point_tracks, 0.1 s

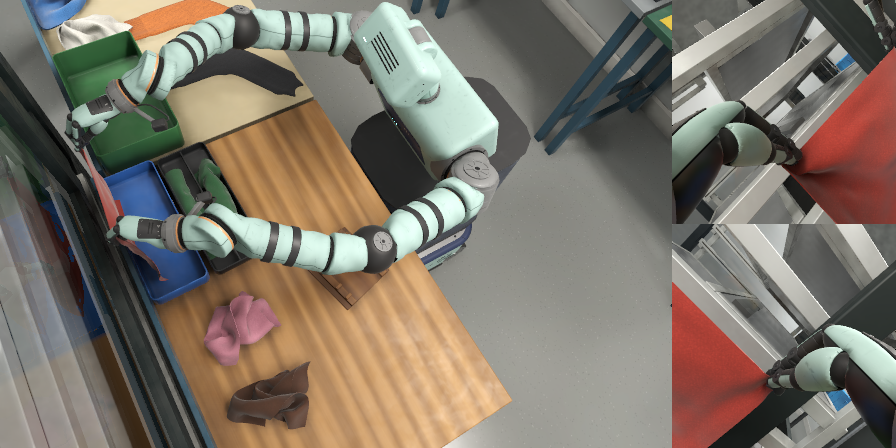R -494 -154 992, -55 56 62, -68 13 -72, 0, tips 15 38 105, 19 44 106, 5 36 104. L -388 23 922, -68 26 69, 73 22 64, 0, tips 11 -40 104, 18 -39 104, 3 -41 107. Base. Camera 1938, 8 -40 -91
0: (94.9, 98.7, 0.917)
1: (84.3, 142.8, 0.999)
2: (73.6, 143.0, 0.985)
3: (0.015, 0.038, 0.105)
4: (0.019, 0.044, 0.106)
5: (0.005, 0.036, 0.104)
10: (147.4, 218.1, 0.840)
11: (124.2, 237.1, 0.929)
12: (113.0, 234.8, 0.916)
13: (0.011, -0.040, 0.104)
14: (0.018, -0.039, 0.104)
15: (0.003, -0.041, 0.107)
base: (0.000, 0.000, 0.000)

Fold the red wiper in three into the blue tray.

0: (98.1, 99.8, 0.924)
1: (87.4, 143.6, 1.006)
2: (76.7, 143.8, 0.992)
3: (0.015, 0.063, 0.094)
4: (0.015, 0.025, 0.097)
5: (0.004, 0.031, 0.101)
10: (151.3, 219.0, 0.847)
11: (127.9, 237.8, 0.936)
12: (116.8, 235.6, 0.923)
13: (0.015, -0.062, 0.095)
14: (0.015, -0.025, 0.098)
15: (0.004, -0.031, 0.101)
